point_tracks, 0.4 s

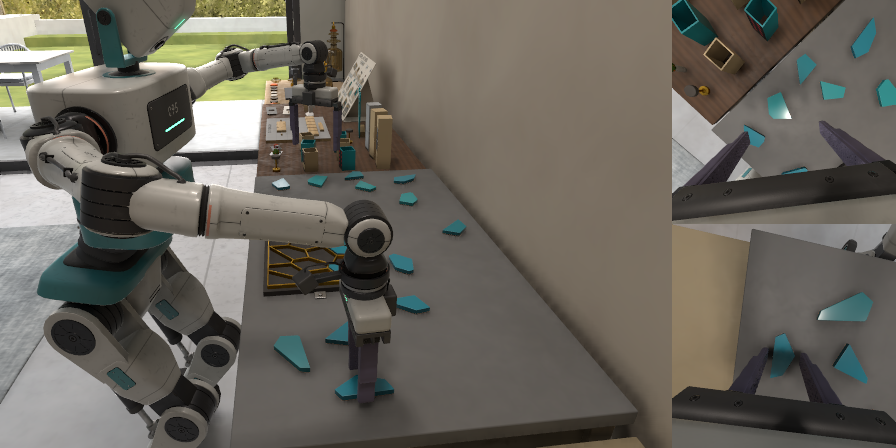R 39 237 736, 0 89 45, -17 -44 88, 58. L -60 -242 1431, 0 90 45, 89 20 -41, 128. Base. Camera 568, 0 -89 -45
0: (361.8, 313.5, 0.682)
1: (365.7, 395.5, 0.702)
2: (354.9, 358.8, 0.771)
10: (314.0, 101.9, 1.378)
11: (336.9, 145.6, 1.401)
12: (293.8, 139.1, 1.461)
base: (0.000, 0.000, 0.000)

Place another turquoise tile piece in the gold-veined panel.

0: (361.7, 316.8, 0.685)
1: (362.7, 388.2, 0.722)
2: (357.5, 370.4, 0.756)
